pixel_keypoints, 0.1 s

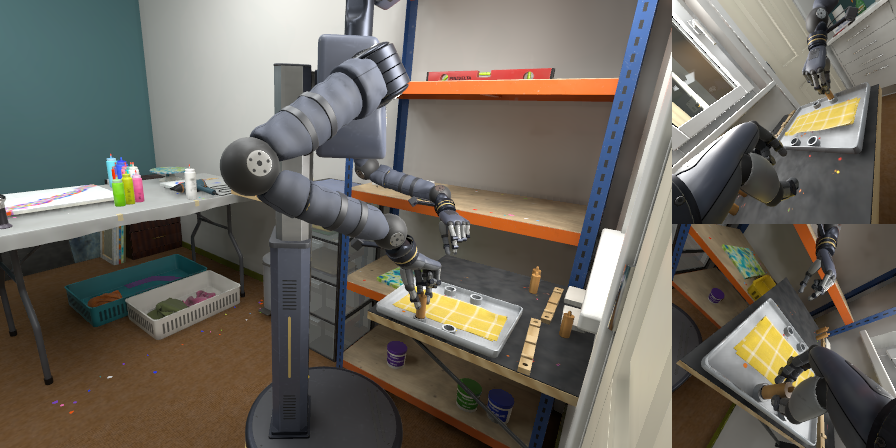R 200 181 868, 20 97 14, 61 -24 75, 14, tips 16 31 124, 23 59 125, 6 60 125, -10 43 56, -22 42 51. L 350 80 1118, 0 99 -15, -10 15 98, 21, tips 15 -22 124, 15 -72 125, 7 -43 74, -10 -40 66, -21 -39 60. Base. Camera 482, 4 -96 -29

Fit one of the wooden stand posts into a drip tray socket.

R575544502581619508584614496t501516495i499493498m500491496r500500500l500500500 L611480500611539496615537504t500500500i500500500m500500500r500500500l500500500 B500500500
